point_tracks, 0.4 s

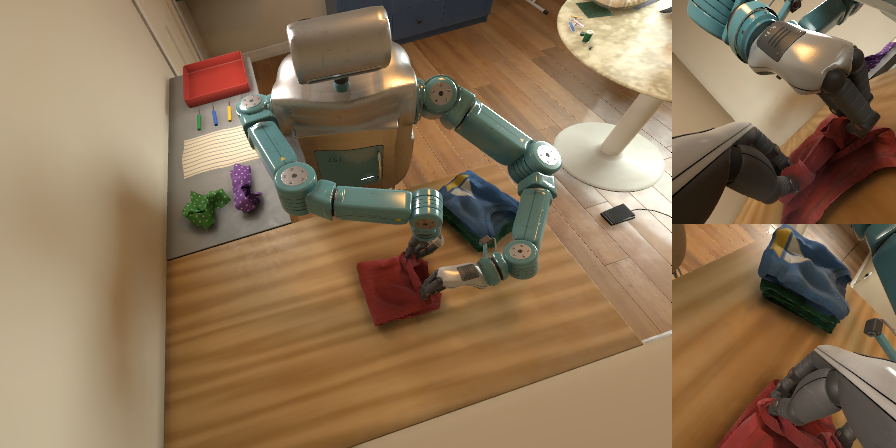R 201 81 853, -38 60 71, 90 5 44, 0, tips 16 39 125, 21 51 126, 8 53 125. L 223 168 793, -48 59 66, 85 12 51, 0, tips 14 -37 125, 21 -51 126, 4 -51 127. Base. Camera 818, -12 -54 -83
0: (438.3, 226.9, 0.768)
1: (407.8, 253.5, 0.848)
2: (413.8, 253.6, 0.857)
3: (0.016, 0.039, 0.125)
4: (0.021, 0.051, 0.126)
5: (0.008, 0.053, 0.125)
10: (461.3, 267.3, 0.714)
11: (428.4, 291.5, 0.798)
12: (422.6, 291.4, 0.788)
13: (0.014, -0.037, 0.125)
14: (0.021, -0.051, 0.126)
15: (0.004, -0.051, 0.127)
base: (0.000, 0.000, 0.000)

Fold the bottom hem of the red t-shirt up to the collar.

0: (438.7, 226.9, 0.769)
1: (408.3, 253.6, 0.849)
2: (414.3, 253.7, 0.858)
3: (0.020, 0.078, 0.104)
4: (0.018, 0.026, 0.112)
5: (0.005, 0.041, 0.119)
10: (461.0, 267.3, 0.714)
11: (428.5, 291.5, 0.798)
12: (422.7, 291.4, 0.788)
13: (0.020, -0.075, 0.104)
14: (0.019, -0.027, 0.112)
15: (0.005, -0.037, 0.118)
